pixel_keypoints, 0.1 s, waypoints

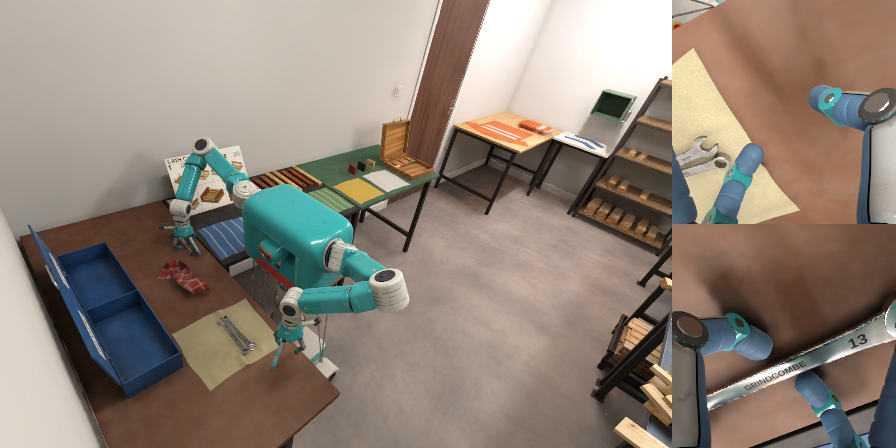R -703 103 1653, -15 81 57, 54 -41 73, 25, tips 0 -19 111, 95 0 110, 0 20 111, -96 0 109. L -157 406 1170, -15 81 56, 90 35 -27, 45, tips 0 29 123, 96 0 108, 0 -29 123, -96 0 108. Base. Camera 1116, 15 -81 -56

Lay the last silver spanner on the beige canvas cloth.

R347500500346534503352529497t500504501i501500499m500495501r500500500 L455646500461689499441674501i501500500m500500500r499500500 B499500500
